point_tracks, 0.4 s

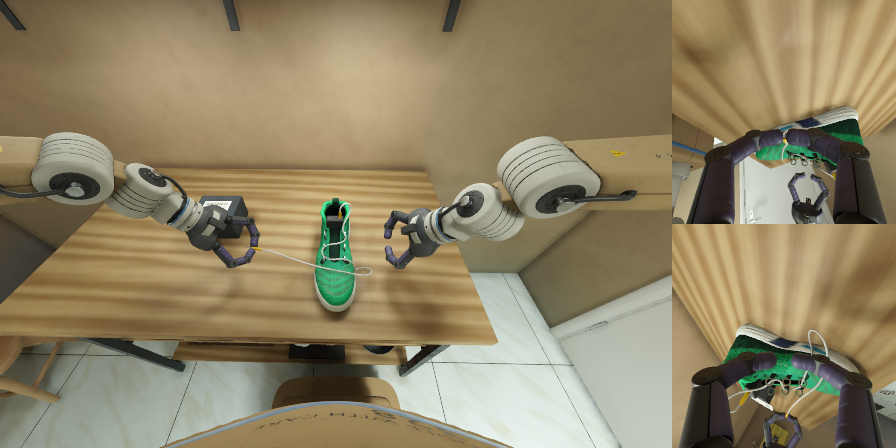R 116 44 521, -41 26 88, -2 96 -29, 15, tips 0 -16 130, 0 15 131. L -186 61 521, 55 48 69, 18 -87 46, 2, tips 0 10 129, 0 -8 130. Base. Head 0 48. Camera 520, 0 -67 -75
0: (423.5, 230.4, 0.416)
1: (384.4, 234.9, 0.526)
2: (385.0, 249.5, 0.516)
3: (0.000, -0.016, 0.130)
4: (0.000, 0.015, 0.131)
10: (206.4, 224.6, 0.439)
11: (256.6, 244.8, 0.526)
12: (253.4, 253.4, 0.516)
13: (0.000, 0.010, 0.129)
14: (0.000, -0.008, 0.130)
base: (0.000, 0.000, 0.000)
head: (-0.002, 0.837)

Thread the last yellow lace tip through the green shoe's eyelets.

0: (427.1, 228.0, 0.419)
1: (387.0, 233.1, 0.529)
2: (387.8, 247.6, 0.519)
4: (0.000, 0.016, 0.131)
10: (183.2, 219.1, 0.455)
11: (236.5, 241.2, 0.536)
12: (232.9, 248.8, 0.526)
13: (0.000, 0.005, 0.127)
14: (0.000, -0.002, 0.127)
head: (-0.002, 0.835)
